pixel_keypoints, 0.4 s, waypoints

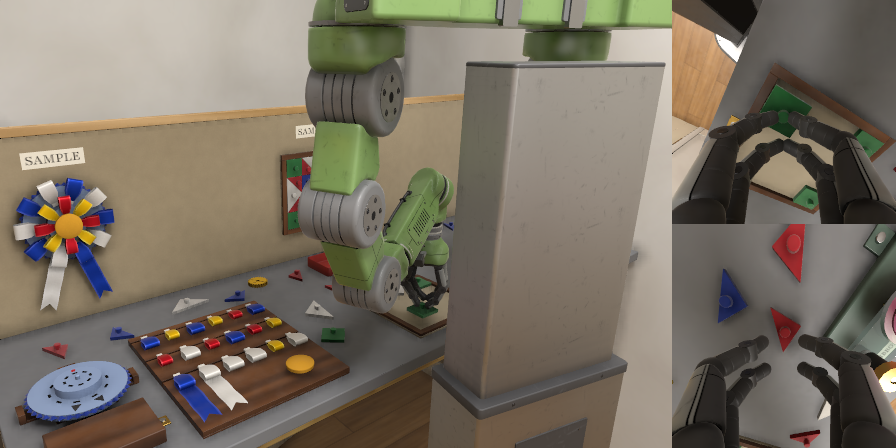R 437 61 1574, -1 95 30, 92 12 -36, 32, tips 18 -24 146, 18 24 146, -18 23 147, -18 -24 147. L 197 167 1212, 0 95 31, -93 -12 36, 8, tips 18 11 146, 18 -13 146, -18 -6 146, -18 5 146. Base. Camera 1452, 0 -95 -31

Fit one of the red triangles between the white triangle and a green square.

R653470501638528503659531502t500500500i500500500m500500500r500500500 L589535499582609498591611501t500490496i500515494m500515492r500485492
